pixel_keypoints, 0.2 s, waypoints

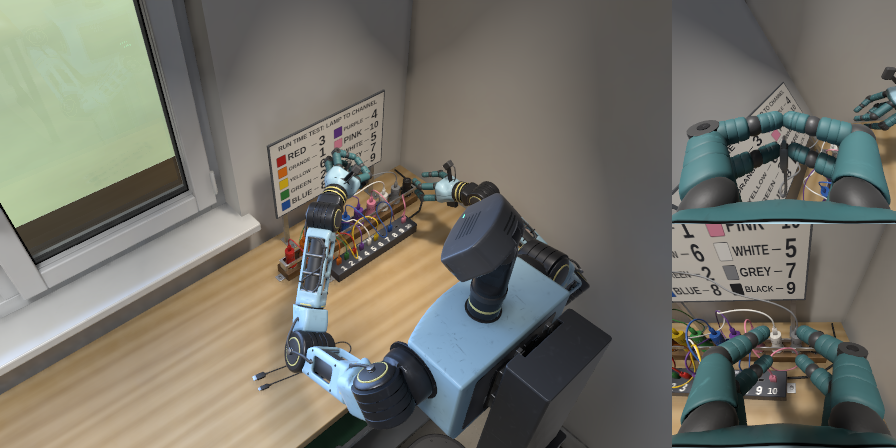R 258 -121 1678, -65 -22 73, 73 -46 51, 26, tips 19 -22 131, 19 21 131, -19 21 131, -19 -21 131. L 45 -167 1425, 33 -69 65, 80 56 19, 0, tips 19 6 108, 19 -7 108, -19 -10 110, -19 11 109. Base. Camera 1294, -2 -71 -70

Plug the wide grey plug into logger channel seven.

R623440451584452454590442453t500501500i500500500m500500500r500500500 L507479515528441517523430511t500500501i500502499m500504497r500497498 B500500500
